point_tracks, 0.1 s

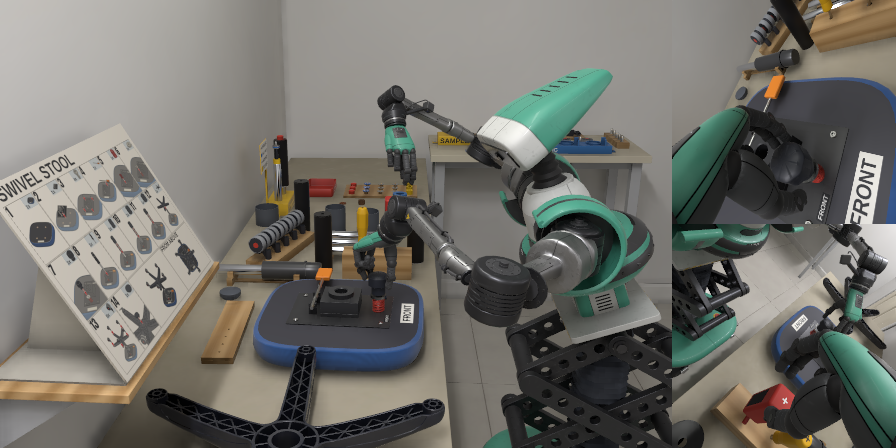R 187 -126 1913, 3 94 34, 16 33 -93, 41, tips 15 19 125, 24 74 125, 6 75 126, -10 40 66, -22 39 60. L 94 122 1601, 1 94 34, 61 26 -75, 56, tips 15 -11 124, 24 -82 126, 6 -82 125, -10 -40 64, -22 -39 57. Base. Camera 777, -2 -95 -32
0: (405.0, 132.3, 1.872)
1: (401.9, 173.2, 1.941)
2: (407.6, 179.2, 1.885)
3: (0.015, 0.019, 0.125)
4: (0.024, 0.074, 0.125)
5: (0.006, 0.075, 0.126)
6: (-0.010, 0.040, 0.066)
7: (-0.022, 0.039, 0.060)
10: (377.5, 227.2, 1.561)
11: (388.2, 282.8, 1.573)
12: (366.1, 272.0, 1.629)
13: (0.015, -0.011, 0.124)
14: (0.024, -0.082, 0.126)
15: (0.006, -0.082, 0.125)
16: (-0.010, -0.040, 0.064)
17: (-0.022, -0.039, 0.057)
base: (0.000, 0.000, 0.000)

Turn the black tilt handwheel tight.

0: (405.0, 132.2, 1.872)
1: (401.9, 173.1, 1.941)
2: (407.6, 179.2, 1.885)
7: (-0.021, 0.039, 0.060)
10: (377.6, 227.1, 1.562)
11: (392.8, 280.3, 1.585)
12: (362.1, 274.0, 1.620)
15: (0.006, -0.083, 0.125)
16: (-0.010, -0.040, 0.065)
17: (-0.021, -0.039, 0.058)
